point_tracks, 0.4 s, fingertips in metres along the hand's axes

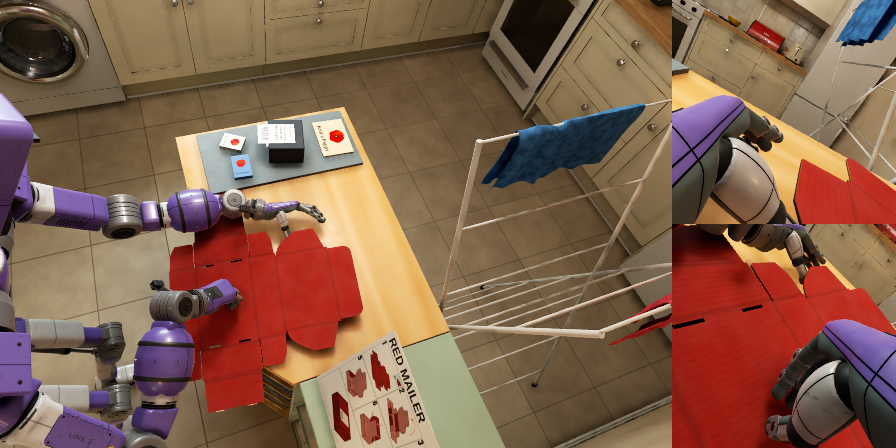R -298 205 1181, -10 49 86, 74 -54 39, 16, tips 15 32 124, 21 62 125, 4 63 126, -12 63 122. L -84 22 1311, 65 76 6, -72 64 -28, 96, tips 15 12 123, 21 -106 124, 4 -106 125, -13 -107 122. Base. Camera 1986, 11 -50 -86
0: (213.7, 284.7, 1.077)
1: (214.0, 306.4, 1.174)
2: (225.6, 298.0, 1.188)
3 thumb: (0.015, 0.032, 0.124)
4 index: (0.021, 0.062, 0.125)
5 middle: (0.004, 0.063, 0.126)
6 ring: (-0.012, 0.063, 0.122)
10: (278.5, 199.1, 1.303)
11: (291.0, 243.9, 1.295)
12: (320.6, 218.0, 1.328)
13 thumb: (0.015, 0.012, 0.123)
14 index: (0.021, -0.106, 0.124)
15 middle: (0.004, -0.106, 0.125)
16 ring: (-0.013, -0.107, 0.122)
base: (0.000, 0.000, 0.000)

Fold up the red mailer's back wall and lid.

0: (217.5, 288.9, 1.100)
1: (219.1, 309.1, 1.198)
2: (230.1, 300.3, 1.212)
3 thumb: (0.015, 0.031, 0.125)
4 index: (0.022, 0.063, 0.125)
5 middle: (0.003, 0.062, 0.126)
10: (279.9, 196.3, 1.291)
11: (290.6, 242.1, 1.283)
12: (321.2, 217.3, 1.318)
15 middle: (0.004, -0.106, 0.126)
